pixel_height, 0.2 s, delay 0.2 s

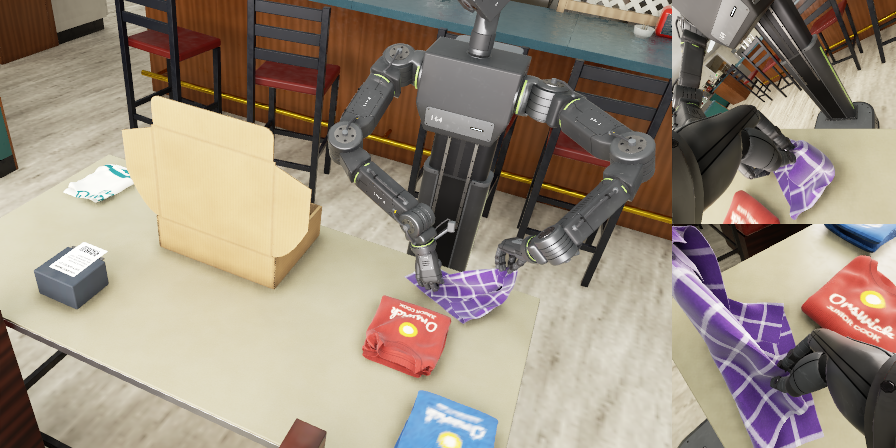R 369 996 1187, 45 79 42, 1 47 -88, 2, tips 13 29 105, 18 42 105, 4 46 105, -10 45 103, -23 47 92. L 511 884 1126, -5 99 13, 36 14 -92, 0, tips 11 -31 105, 17 -40 105, 2 -42 106, -10 -38 102, -23 -40 92. Base. Camera 1031, 5 58 82, 100 -9 0

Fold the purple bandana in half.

R439280036500500500498t500509499i500496499m500494500r500494500l500494500 L508266147t504476489i499513494m502508496l500499500 B500500500
